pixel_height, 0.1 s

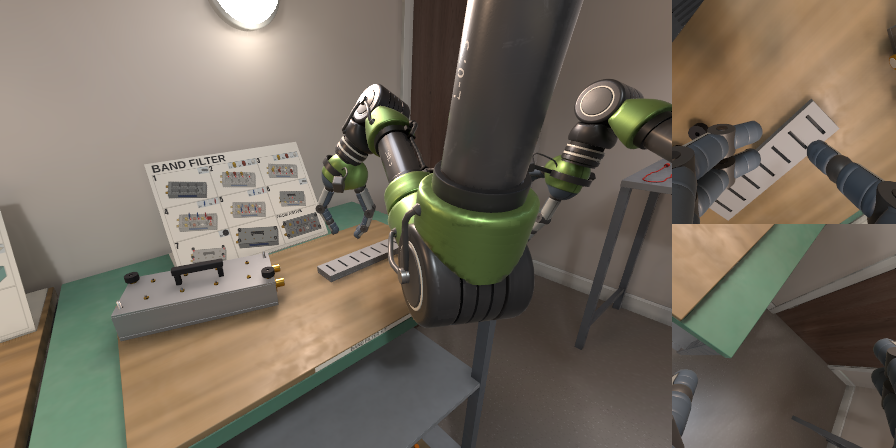R 404 258 673, -20 74 65, 20 -62 76, 126, tips 0 -75 146, 12 74 147, -12 74 147. L 7 263 612, -1 100 0, -97 -1 26, 33, tips 0 26 145, 12 -25 147, -12 -25 147. Base. Camera 404, -2 38 92, 100 6 0

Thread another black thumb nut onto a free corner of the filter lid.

R524204146500500500500i500500500m500500500 L381226135500499499499t500500501i500500500m500500500 B500500500
